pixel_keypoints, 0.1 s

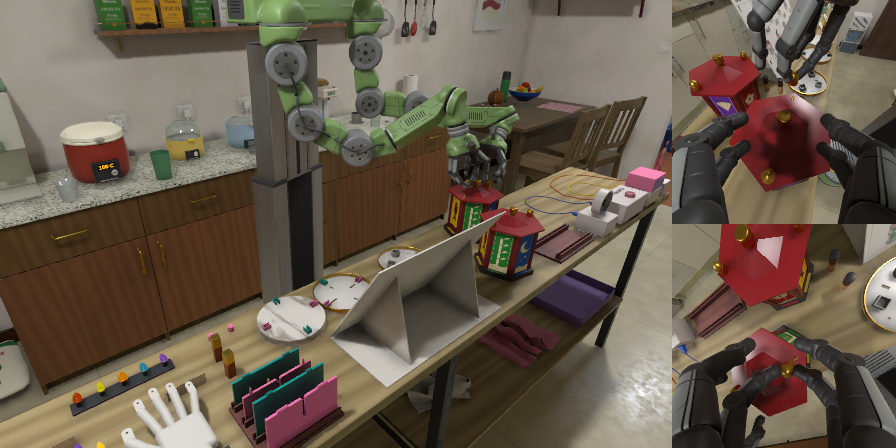R 414 -133 1323, 31 90 31, -94 33 -3, 42, tips 18 -39 146, 18 19 147, -18 18 148, -18 -12 147. L 482 -167 1415, -45 82 -35, -84 -25 49, 80, tips 19 48 147, 18 -48 146, -18 -48 147, -18 48 147. Base. Camera 709, 0 -89 -46

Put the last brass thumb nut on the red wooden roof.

R624379503640432503621439501i500500499m500488496r500512495 L655383499627419501660429498t500500500i500499500m500500500r500500500 B500500500
